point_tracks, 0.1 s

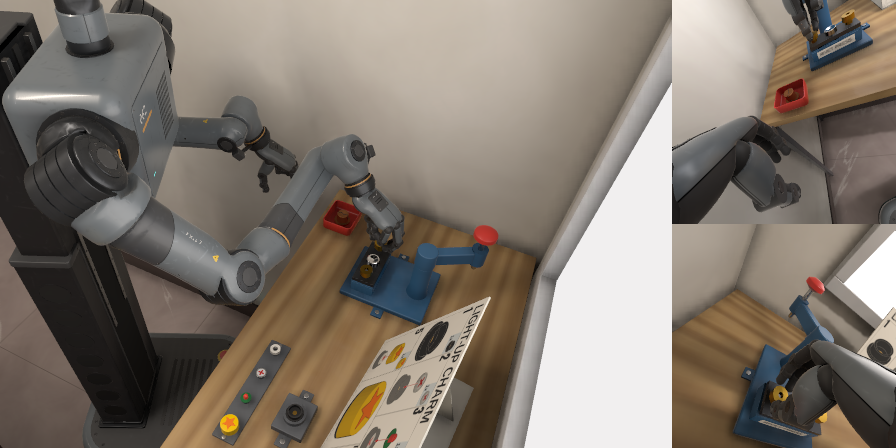R 101 34 1166, -5 70 71, 80 46 -39, 22, tips 16 27 123, 25 66 125, 6 66 125, -14 42 57. L -147 -89 1326, -17 70 69, -98 -7 -17, 40, tips 17 -18 123, 26 -75 124, 6 -75 125, -13 -40 67. Base. Camera 932, 6 -70 -71
0: (387.4, 198.6, 1.081)
1: (372.8, 233.7, 1.175)
2: (388.7, 242.7, 1.158)
3: (0.016, 0.027, 0.123)
4: (0.025, 0.066, 0.125)
5: (0.006, 0.066, 0.125)
6: (-0.014, 0.042, 0.057)
10: (281.5, 149.6, 1.243)
11: (264.8, 186.6, 1.321)
12: (288.8, 188.5, 1.331)
13: (0.017, -0.018, 0.123)
14: (0.026, -0.075, 0.124)
15: (0.006, -0.075, 0.125)
16: (-0.013, -0.040, 0.067)
base: (0.000, 0.000, 0.000)

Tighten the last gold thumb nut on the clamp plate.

0: (386.8, 198.6, 1.081)
1: (368.4, 236.6, 1.168)
2: (391.3, 240.3, 1.164)
3: (0.016, 0.022, 0.123)
4: (0.025, 0.070, 0.125)
5: (0.006, 0.070, 0.124)
6: (-0.014, 0.041, 0.062)
10: (281.5, 149.7, 1.242)
11: (264.8, 186.7, 1.320)
12: (288.9, 188.6, 1.330)
16: (-0.013, -0.040, 0.066)
